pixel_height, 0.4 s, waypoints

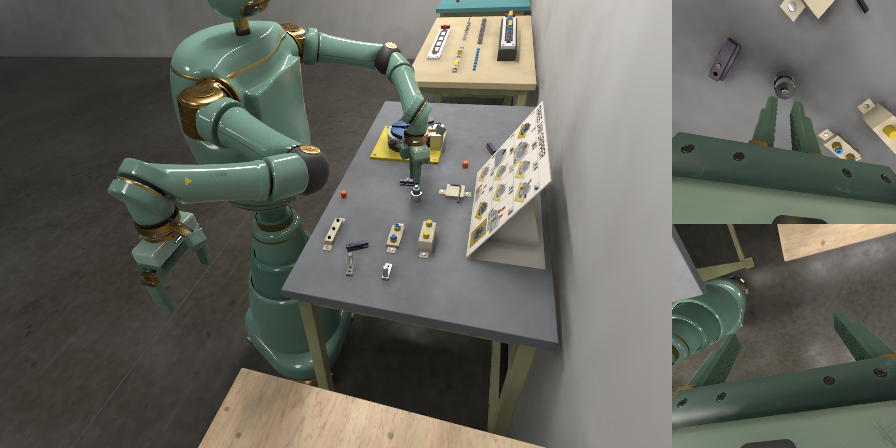R -326 531 521, 0 100 0, -31 0 -95, 110. L 173 714 1078, 0 100 0, 20 0 -98, 17. Base. Camera 805, -6 63 77, 100 10 0

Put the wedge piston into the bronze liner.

R186280274 L416185057500500500501 B500500500
